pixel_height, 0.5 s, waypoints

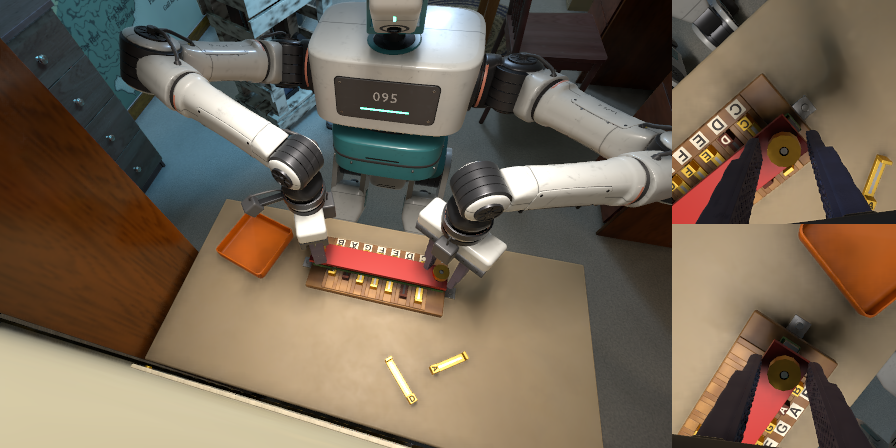R -82 620 325, 0 100 0, -17 0 99, 44. L 157 621 262, 0 100 0, 69 0 -73, 44. Base. Camera 715, -6 85 52, 100 7 0

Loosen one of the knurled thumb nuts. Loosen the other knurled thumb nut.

R317246094500568500500 L440271095500500500500
